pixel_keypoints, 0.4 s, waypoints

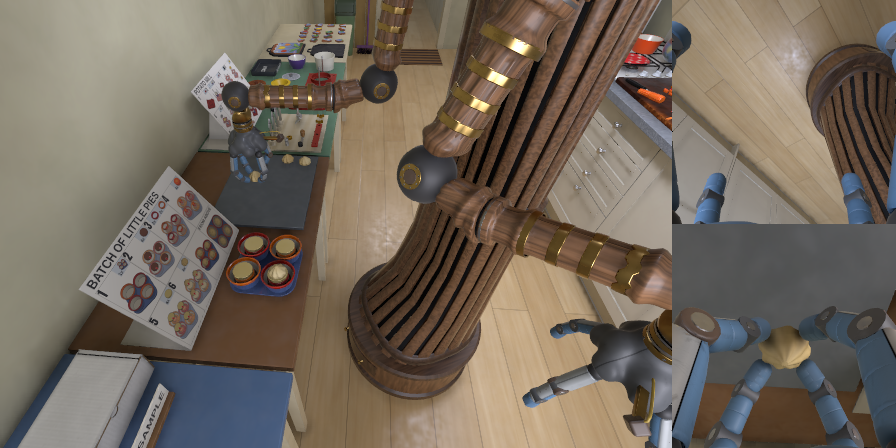R -284 -175 1179, 2 69 72, -71 51 -47, 42, tips 0 -30 179, 32 0 179, 0 32 178, -31 0 178. L 439 287 573, 1 70 72, -100 8 -6, 195, tips 0 110 179, 110 0 179, 0 -110 179, -110 0 179. Base. Camera 841, -1 -70 -72

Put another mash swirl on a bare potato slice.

R407407435421447437409457442t500503499i494500498m500495498r504500498 L799707500 B500500500
